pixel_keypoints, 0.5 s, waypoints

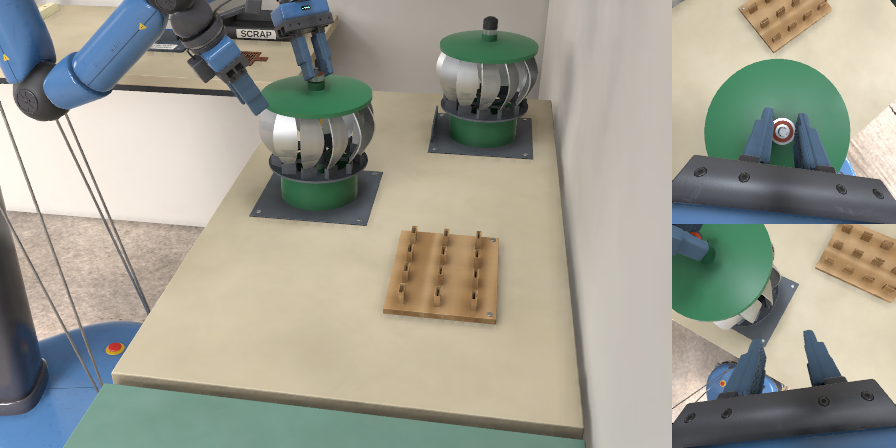R -136 -202 1341, 46 63 62, 45 43 -78, 46. L -33 -274 1482, 29 96 5, -85 28 -44, 27. Base. Camera 750, -1 -87 -50

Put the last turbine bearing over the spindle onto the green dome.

R376230500410304500425325500 L463176500465279498496269504 B500500500
